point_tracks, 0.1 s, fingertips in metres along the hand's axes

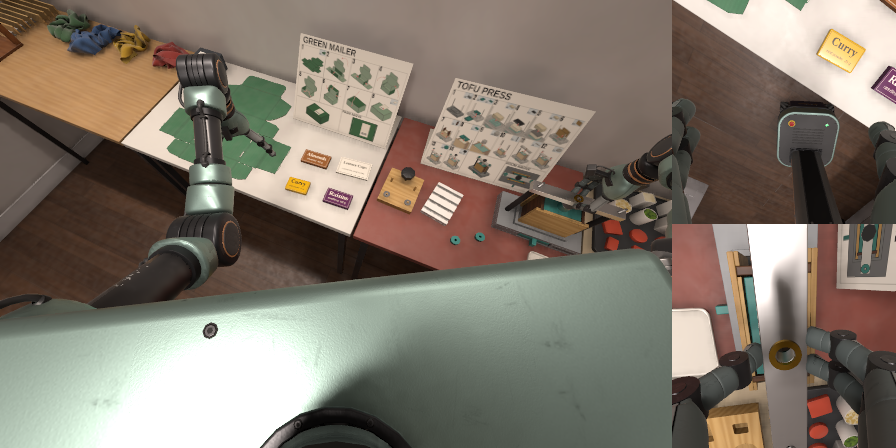R 699 -72 727, 4 29 96, 39 -89 25, 27, tips 0 -22 144, 12 22 146, -12 22 146. L -253 -192 699, 0 40 92, 99 -10 4, 126, tips 0 75 145, 12 -74 147, -12 -74 147. Base. Camera 832, 0 -39 -92
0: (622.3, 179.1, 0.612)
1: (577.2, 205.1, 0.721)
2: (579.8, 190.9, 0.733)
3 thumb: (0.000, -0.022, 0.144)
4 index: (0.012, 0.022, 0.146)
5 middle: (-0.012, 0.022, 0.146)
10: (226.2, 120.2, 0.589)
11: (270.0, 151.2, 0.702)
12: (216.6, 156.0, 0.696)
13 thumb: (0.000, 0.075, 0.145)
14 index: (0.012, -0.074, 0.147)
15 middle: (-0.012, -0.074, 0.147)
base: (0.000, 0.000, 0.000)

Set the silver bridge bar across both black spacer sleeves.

0: (621.7, 179.4, 0.613)
1: (577.2, 203.1, 0.724)
2: (578.9, 193.3, 0.732)
3 thumb: (0.000, 0.009, 0.128)
4 index: (0.012, -0.006, 0.135)
5 middle: (-0.012, -0.004, 0.134)
10: (226.0, 120.3, 0.589)
11: (269.8, 151.3, 0.702)
12: (216.4, 156.1, 0.696)
